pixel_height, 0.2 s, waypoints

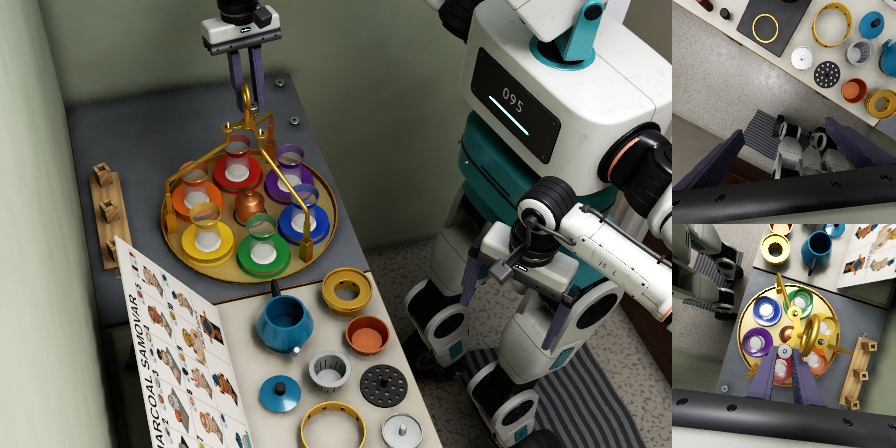R -101 1079 1198, 10 97 -21, -90 0 -43, 22. L 318 1094 749, 0 100 0, -83 0 55, 128. Base. Camera 1352, 4 76 65, 100 -5 0

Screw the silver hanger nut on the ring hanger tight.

R252101272500558500478 L506316258 B500500500
